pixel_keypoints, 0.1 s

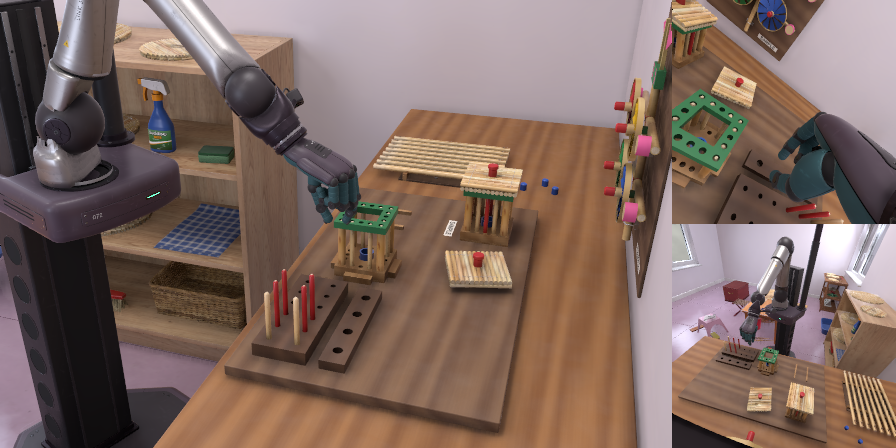R 1 -13 1168, 10 90 43, 94 6 -34, 7, tips 16 32 125, 15 63 125, 6 44 74, -10 40 66, -21 39 60. Base. Camera 684, 0 -89 -45

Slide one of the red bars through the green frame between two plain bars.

R475410447475517450492521449t500500500i500500500m500500500r500500499l500500500 B500500500
